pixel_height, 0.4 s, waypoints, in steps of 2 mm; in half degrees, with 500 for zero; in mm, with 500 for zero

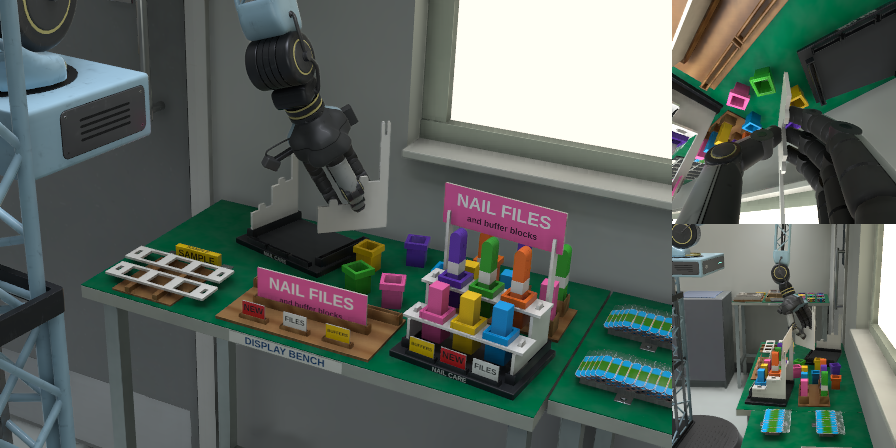R 44 664 1603, 42 88 22, -32 -8 94, 0, tips 0 -13 175, 30 9 178, 0 9 177, -30 8 177. Camera 1605, 1 41 91, 100 -2 0

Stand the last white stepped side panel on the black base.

R345193459500459500500t500524486i500486494m500487494r500487494
